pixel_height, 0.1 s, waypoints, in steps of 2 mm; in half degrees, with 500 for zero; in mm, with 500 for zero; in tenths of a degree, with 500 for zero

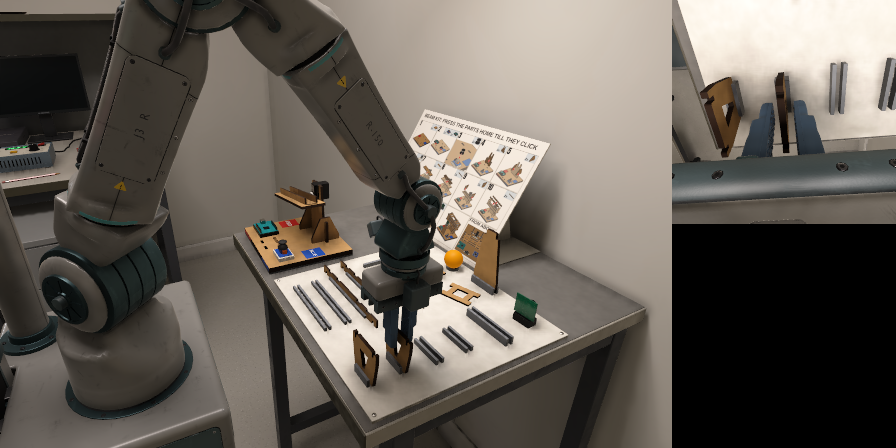R 92 443 536, 0 100 0, 90 0 45, 18. Base. Camera 1370, 0 43 90, 100 1 0

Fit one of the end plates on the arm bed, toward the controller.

R397336462500500500500 B500500500
